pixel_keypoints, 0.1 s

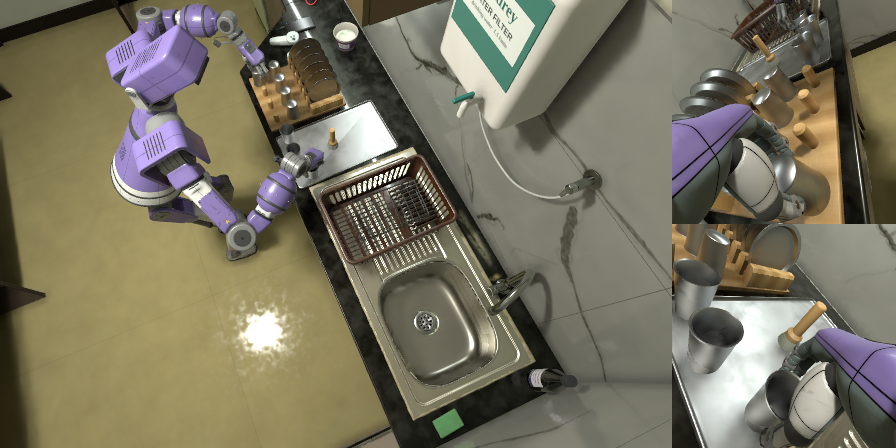R -92 -218 1556, 2 35 94, 53 -80 28, 59, tips 15 9 125, 24 83 125, 6 84 126, -10 40 66. L -332 -640 1709, 5 33 94, -80 -55 24, 41, tips 15 -16 125, 24 -72 125, 6 -73 126, -10 -43 55. Base. Camera 2293, -2 -35 -94

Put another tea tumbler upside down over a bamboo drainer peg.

R473390500472422502479407498t500510500i500489500m500488500r500500500 L414242500415267501428279499t500501500i500498500m500498500r500500500 B500500500
